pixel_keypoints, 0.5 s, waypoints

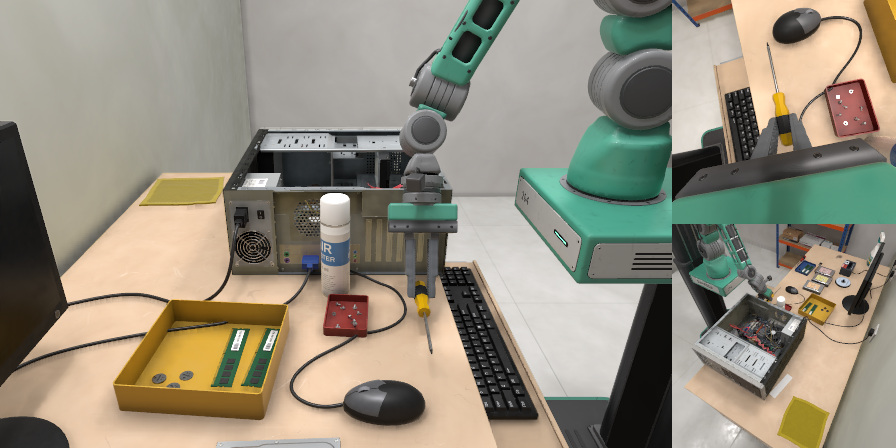R 142 111 827, -1 100 -3, -100 -1 6, 21. Camera 497, -1 -90 -43

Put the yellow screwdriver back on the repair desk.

R583511515589617516576617515
